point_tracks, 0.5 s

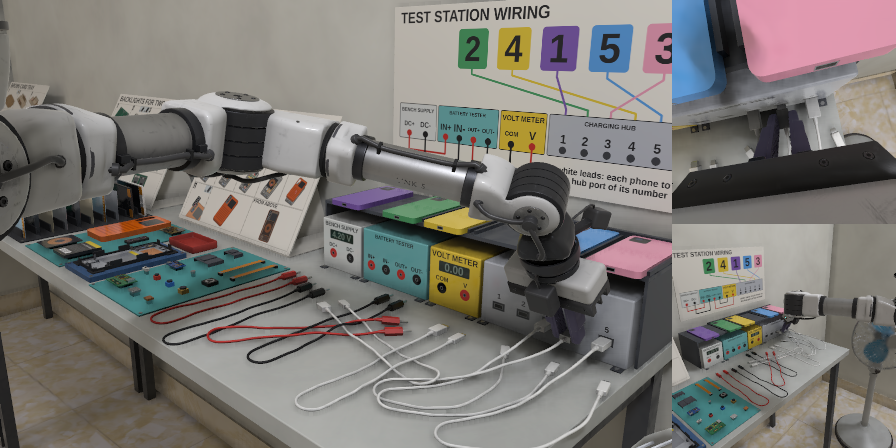R 304 138 834, 36 74 56, 69 19 -70, 15. Camera 407, -1 -96 -27
0: (551.2, 264.0, 0.767)
1: (554.7, 324.7, 0.846)
2: (579.8, 332.9, 0.822)

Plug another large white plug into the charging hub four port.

0: (555.3, 262.3, 0.774)
1: (564.4, 323.7, 0.849)
2: (578.8, 328.3, 0.835)
